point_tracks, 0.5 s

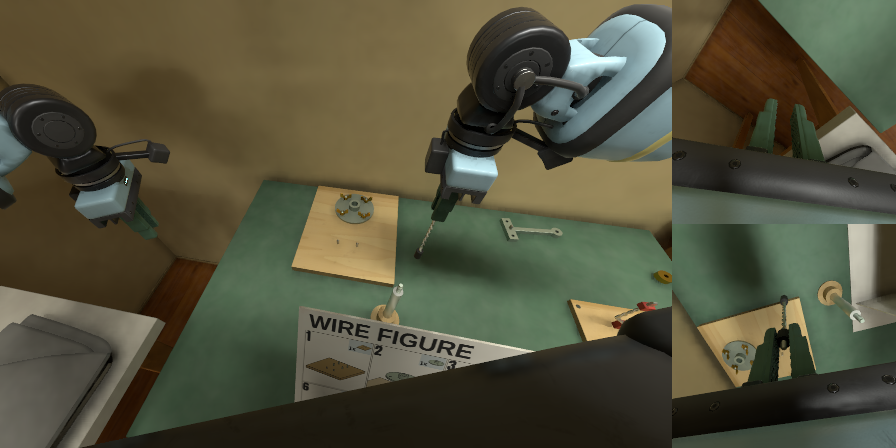R 166 -24 399, 0 62 78, -23 76 -61, 13. L -348 7 464, 0 63 78, 34 73 -59, 17. Base. Head -10 52. Camera 531, 0 -62 -79
0: (470.7, 142.0, 0.305)
1: (438.7, 200.8, 0.409)
2: (439.0, 215.6, 0.389)
10: (100.7, 176.7, 0.371)
11: (146.8, 234.1, 0.453)
12: (148.9, 219.3, 0.475)
base: (0.000, 0.000, 0.000)
head: (-0.174, 0.907)

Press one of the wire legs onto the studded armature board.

0: (380.8, 131.1, 0.354)
1: (370.7, 187.8, 0.455)
2: (371.3, 195.7, 0.442)
10: (100.7, 176.7, 0.371)
11: (146.7, 234.1, 0.453)
12: (148.9, 219.3, 0.475)
